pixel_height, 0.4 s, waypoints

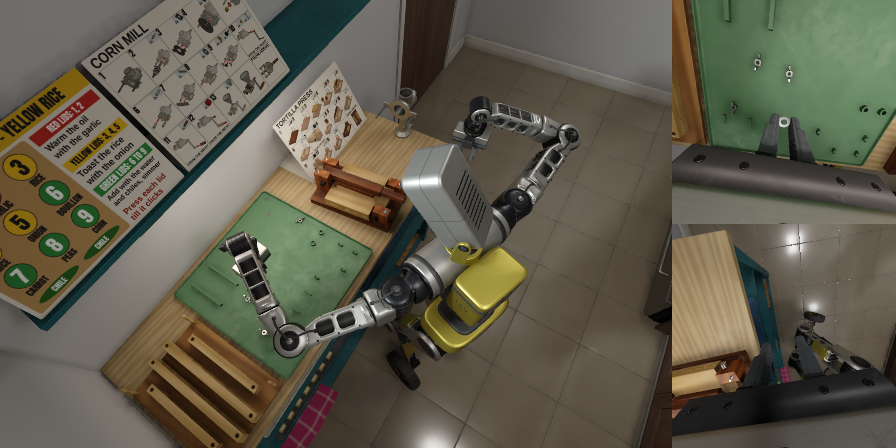R 357 1062 860, -1 100 0, 88 0 -48, 34. L -348 1095 453, 0 100 0, 61 0 80, 15. Base. Camera 1279, -8 87 49, 100 9 0

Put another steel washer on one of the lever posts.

R464154217 L260273184501501500499 B500500467
